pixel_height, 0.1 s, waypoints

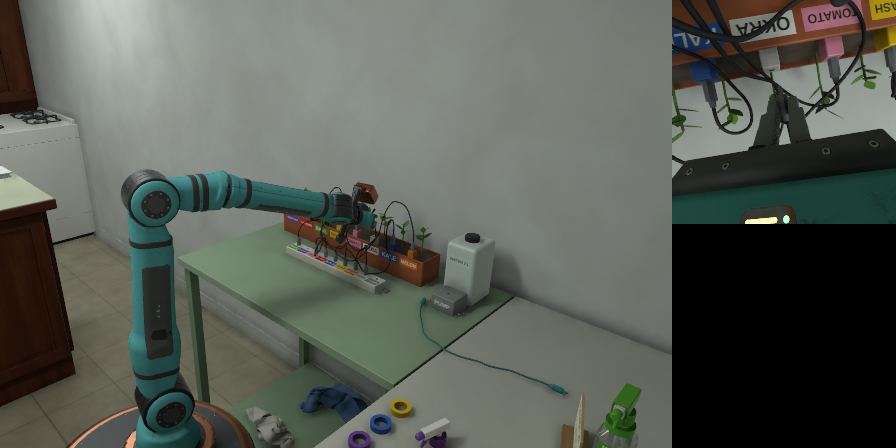R 125 656 1647, 49 49 72, -83 0 56, 12. Base. Camera 816, 0 37 93, 100 -1 0

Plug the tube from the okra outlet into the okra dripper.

R365224153500500500488 B501500500
